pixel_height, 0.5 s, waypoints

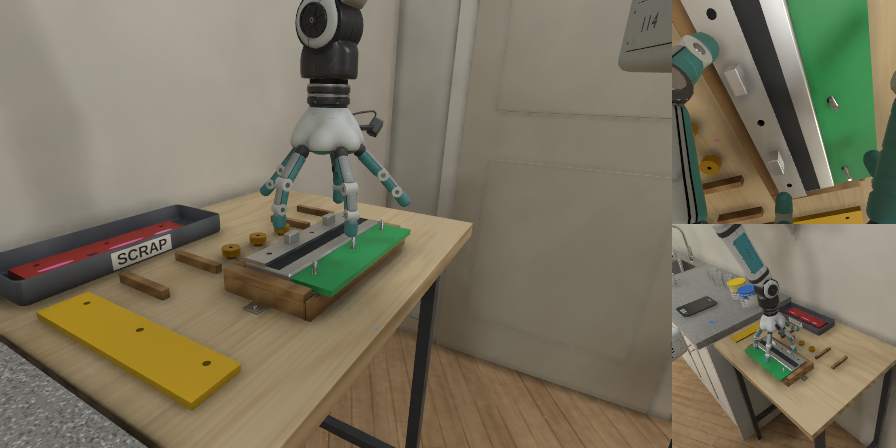R -10 171 570, 0 100 0, -22 0 -98, 151, tips 0 -83 146, 112 -36 130, 49 67 147, -49 67 147, -111 -36 130. Base. Camera 258, 1 32 95, 100 -3 0

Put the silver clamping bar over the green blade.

R323224061500501500499t500500500i500500500m499499500r500500500l499500499
